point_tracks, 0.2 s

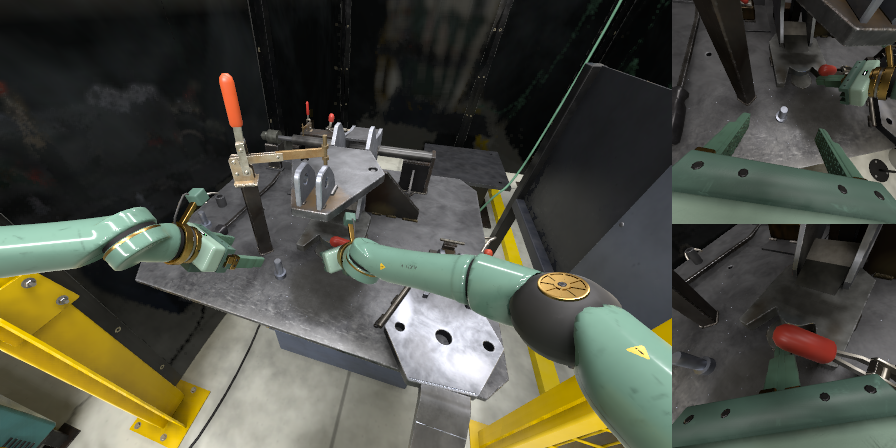R -5 77 691, -31 3 95, 91 -28 30, 0. L -201 57 545, 42 18 89, 79 41 -46, 91. Base. Head 17 41. Camera 564, 0 -75 -66
0: (349.0, 255.1, 0.577)
1: (329.8, 252.4, 0.688)
2: (336.5, 250.1, 0.694)
10: (188.9, 243.9, 0.439)
11: (258.1, 262.0, 0.520)
12: (225.8, 238.5, 0.571)
base: (0.000, 0.000, 0.000)
head: (0.301, 0.719)

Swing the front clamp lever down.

0: (354.2, 249.8, 0.560)
1: (334.0, 246.6, 0.671)
2: (340.9, 244.3, 0.677)
10: (189.0, 243.9, 0.439)
11: (258.1, 262.0, 0.520)
12: (225.7, 238.5, 0.571)
head: (0.299, 0.720)
